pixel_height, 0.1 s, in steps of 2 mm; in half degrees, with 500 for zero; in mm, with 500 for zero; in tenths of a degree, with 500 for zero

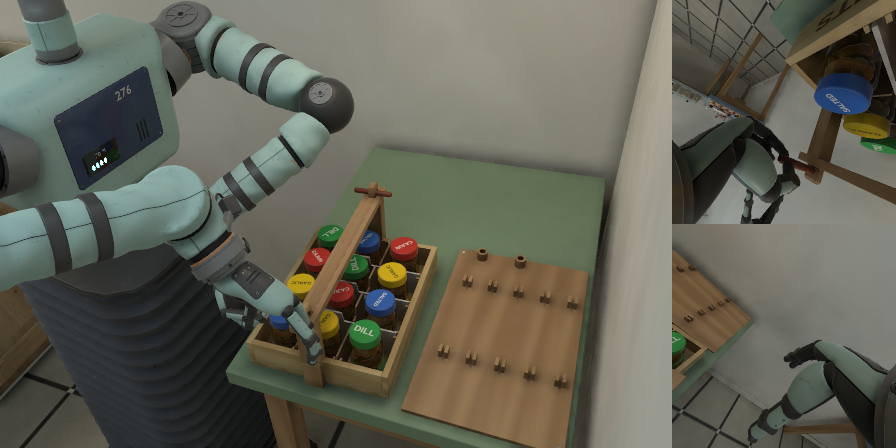R -118 555 492, 0 100 0, 86 1 -51, 81, tips 13 -10 103, 18 89 104, 3 90 105. L -156 646 631, 90 -3 -43, 36 -50 79, 1, tips 14 -28 90, 16 -46 91, 6 -37 56. Base. Camera 1624, -6 62 78, 100 9 0

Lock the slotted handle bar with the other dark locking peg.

R279336534500500500500 L271307489500500500499t500497499i501503499m500500500 B500500500
